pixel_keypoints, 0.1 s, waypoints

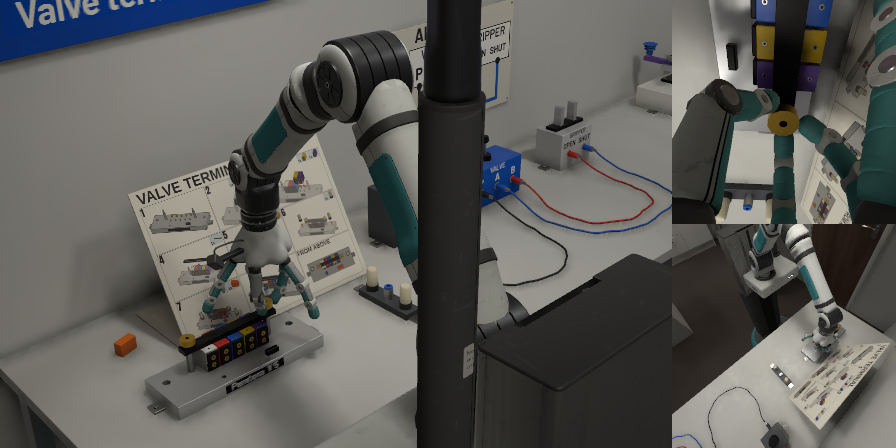R -124 133 1618, 2 89 45, 14 -45 88, 25, tips 0 -20 146, 93 -31 144, 12 17 147, -12 17 147, -91 -29 144. Base. Camera 935, -3 -89 -45

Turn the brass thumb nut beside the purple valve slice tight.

R424522500428624498428602502t500496500i502500499m502503501r498503500l501500500 B501500500
